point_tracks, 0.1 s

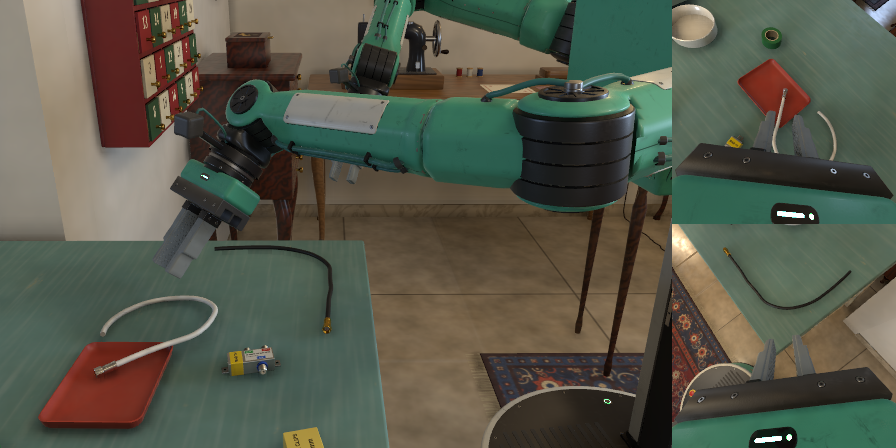R 13 -86 1090, -28 94 -18, -88 -17 44, 24. L -197 45 750, -52 85 -11, -64 -30 71, 24. Camera 453, 0 -92 -38
0: (361.1, 110.7, 1.112)
1: (353.8, 175.3, 1.080)
2: (331.6, 171.8, 1.099)
10: (224.2, 176.2, 0.764)
11: (161.9, 254.3, 0.765)
12: (178.7, 266.8, 0.735)

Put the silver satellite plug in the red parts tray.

done
